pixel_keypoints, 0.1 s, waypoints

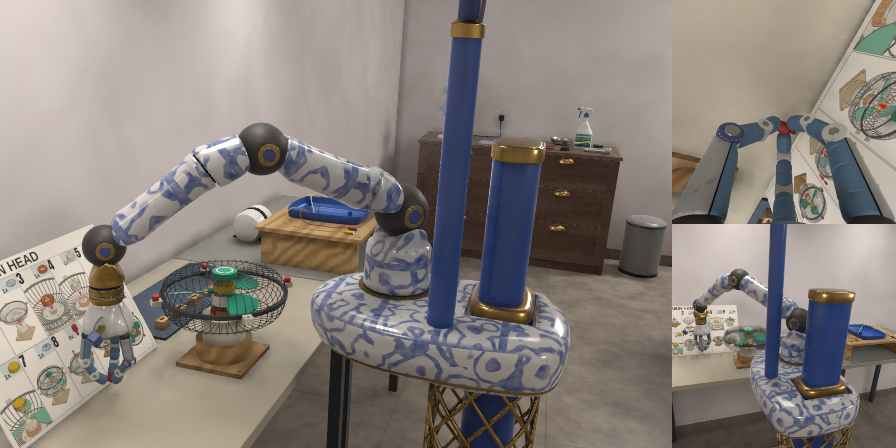R -417 279 1243, -5 96 28, -90 -16 40, 11, tips 0 -13 146, 12 7 146, -12 7 146. Base. Camera 682, 4 -96 -28

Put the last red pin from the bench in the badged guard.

R273628498280719500271715497t500506497i492496496m508496496 B500501500
